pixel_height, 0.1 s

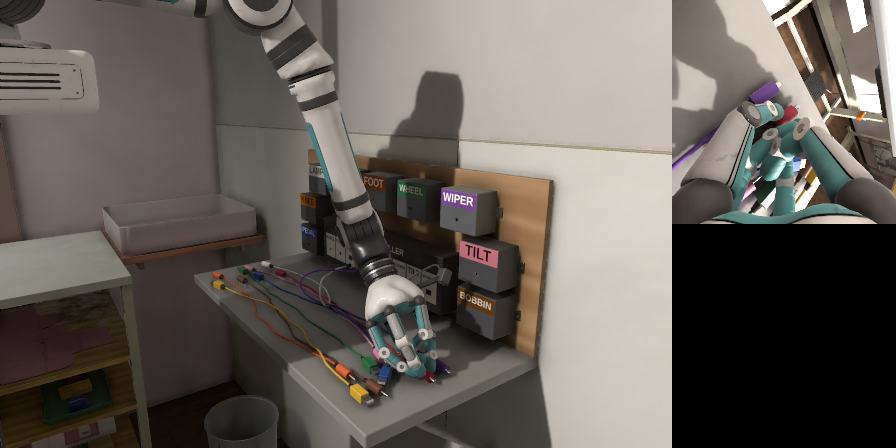R 127 399 676, 35 75 -57, -80 -8 -60, 12, tips 0 -14 148, -20 6 99, 9 14 147, -5 10 145, 9 3 130. Base. Camera 415, 0 24 97, 100 2 0

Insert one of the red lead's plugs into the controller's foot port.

R420355033500497500488t500508496i500500500m499500500r502491495l500500500 B500500500
